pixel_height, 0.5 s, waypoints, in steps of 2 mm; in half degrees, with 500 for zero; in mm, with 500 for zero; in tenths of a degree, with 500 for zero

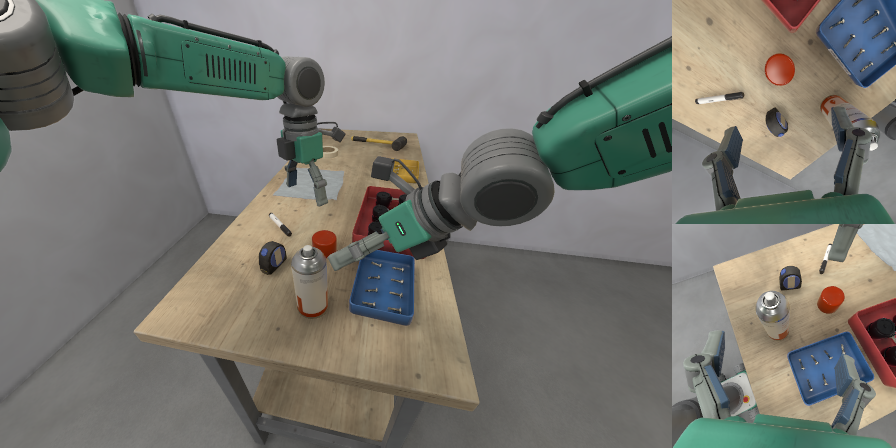R 41 269 308, -57 74 36, 68 17 71, 116. L -67 271 493, 0 100 -1, 65 -1 -76, 100. Base. Camera 1366, 0 59 81, 100 0 0

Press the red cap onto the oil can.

R349266523536454522500 L323220501501538500500 B500500500
